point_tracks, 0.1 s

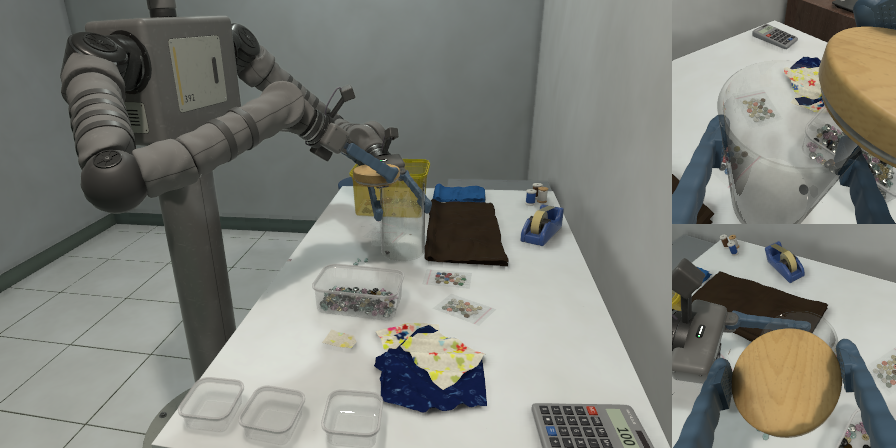R 87 -121 1086, 75 41 52, 42 31 -85, 97. L 149 -34 1129, 27 73 -63, -96 15 -23, 101. Camera 558, -5 -93 -37
0: (333.6, 139.4, 1.024)
1: (362.9, 161.1, 1.136)
2: (389.6, 173.0, 1.036)
10: (383.9, 172.4, 1.205)
11: (376.2, 211.9, 1.115)
12: (426.3, 204.1, 1.143)

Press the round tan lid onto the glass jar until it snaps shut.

0: (353.8, 138.9, 1.032)
1: (382.7, 161.0, 1.139)
2: (407.9, 172.0, 1.046)
10: (383.7, 172.2, 1.205)
11: (378.0, 211.2, 1.116)
12: (424.3, 204.0, 1.142)
